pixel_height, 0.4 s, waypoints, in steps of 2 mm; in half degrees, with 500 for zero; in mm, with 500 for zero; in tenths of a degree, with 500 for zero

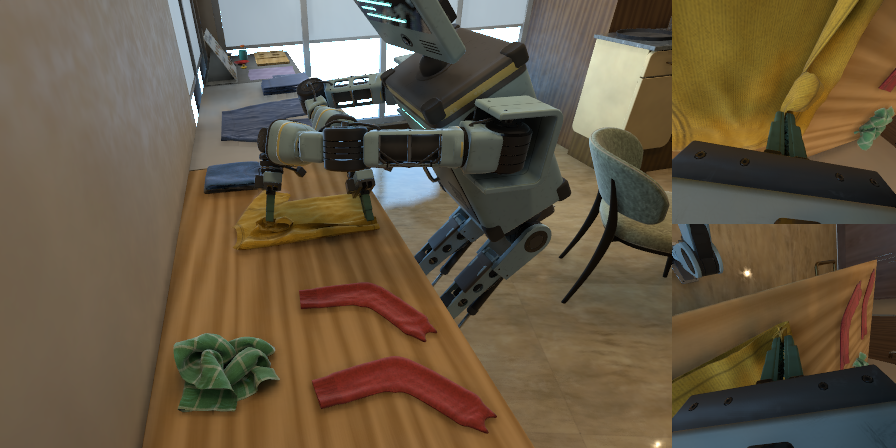R 69 616 974, 17 71 -69, 15 -71 -69, 4. L -206 603 968, -9 86 -51, 24 -47 -85, 2. Base. Camera 1445, -2 55 84, 100 4 0

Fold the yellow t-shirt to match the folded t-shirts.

R368217412494500499499 L269220413497500500501 B500500500
